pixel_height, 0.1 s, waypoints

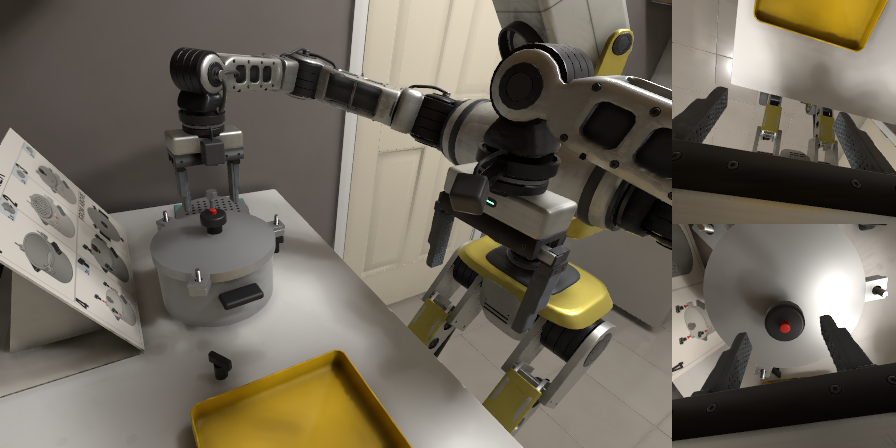R -197 297 593, 0 100 0, 82 0 57, 72. L 172 247 326, 0 100 0, -53 0 85, 110. Base. Camera 501, 4 49 87, 100 -7 0

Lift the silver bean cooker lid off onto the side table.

R212213174500500501500 L474283254 B500500500
